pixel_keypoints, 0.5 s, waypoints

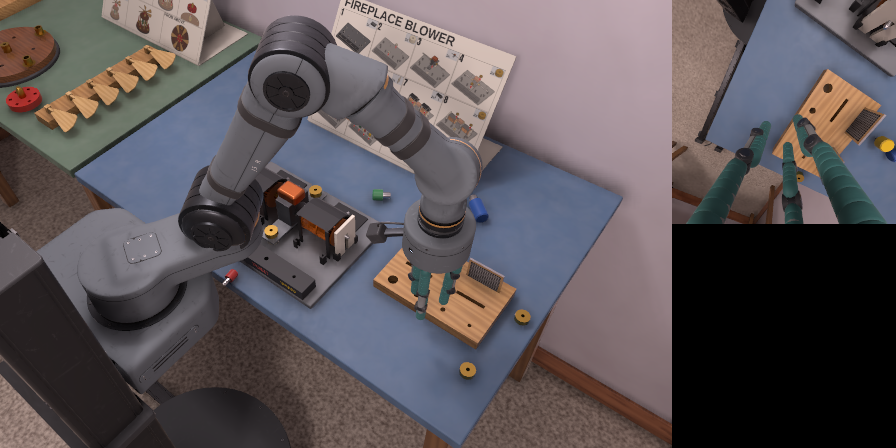R 150 123 990, 2 64 76, -57 -62 54, 41. Base. Camera 940, -3 -65 -76

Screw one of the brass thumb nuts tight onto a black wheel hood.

R645634472647714473620673474
